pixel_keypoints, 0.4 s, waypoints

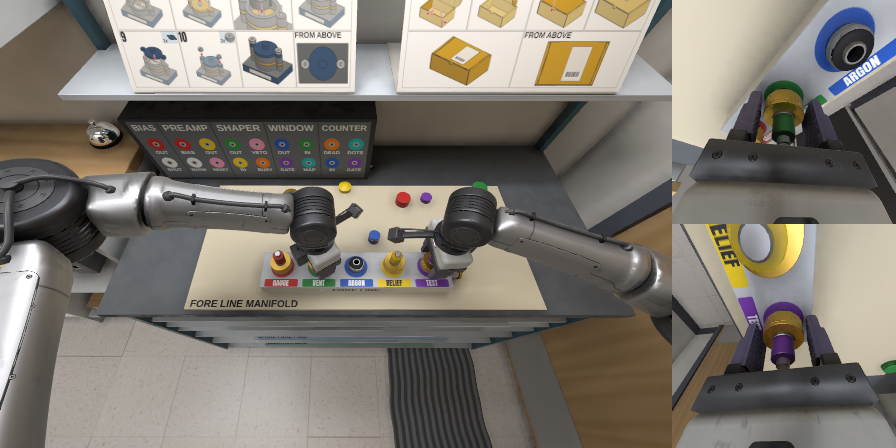R 211 79 568, 1 52 86, -6 -85 52, 51. L -37 79 568, 0 52 86, 52 73 -44, 51. Base. Head 0 59. Camera 604, 0 -52 -85

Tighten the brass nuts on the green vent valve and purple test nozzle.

R617513500611567515581540487 L478513500498556524466550476 B500500500 E500500
